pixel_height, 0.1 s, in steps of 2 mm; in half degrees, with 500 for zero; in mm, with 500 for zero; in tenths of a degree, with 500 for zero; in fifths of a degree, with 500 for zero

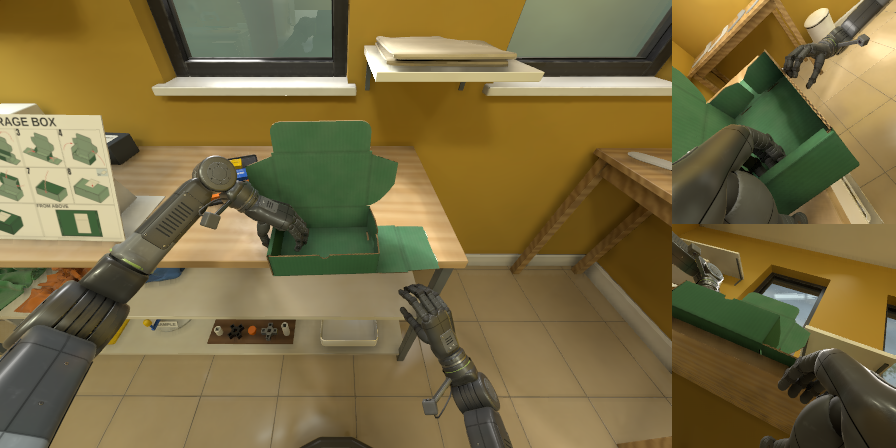R 168 561 306, -48 24 84, -12 -97 21, 51, tips 15 14 124, 21 80 125, 4 80 125, -13 80 122, -27 82 109. L -128 460 403, 4 100 1, -100 4 1, 53, tips 15 -14 125, 21 -79 125, 4 -85 126, -13 -81 122, -27 -82 110. Base. Head 0 35. Camera 1276, 0 69 72, 100 0 0

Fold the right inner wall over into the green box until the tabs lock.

R402293357500499500499t500499500m500500500r501500500l500500500 L282249401498500505486t500500500i500497500m501511501r500500500l500500500 B500500500
